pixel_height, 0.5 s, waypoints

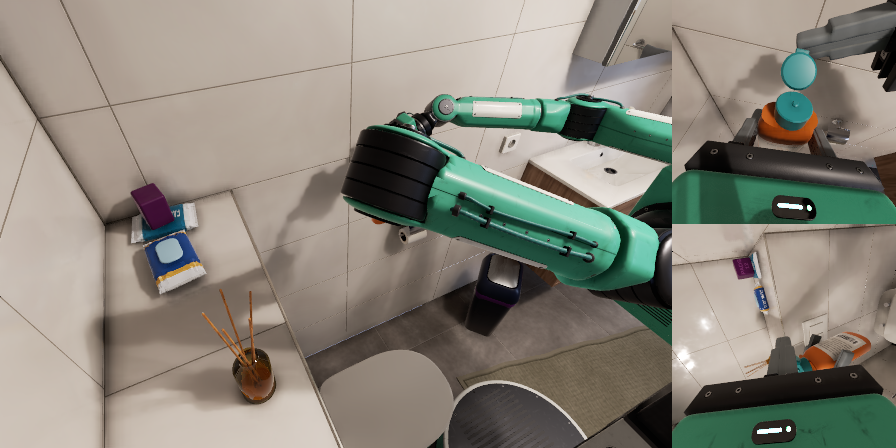R 103 499 780, -80 42 -43, 38 91 19, 0. L 116 583 739, -39 51 77, 89 -1 46, 62. Camera 634, -1 68 73, 100 1 0

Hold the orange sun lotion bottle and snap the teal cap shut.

R380160146500500500500 L380194052500500500490
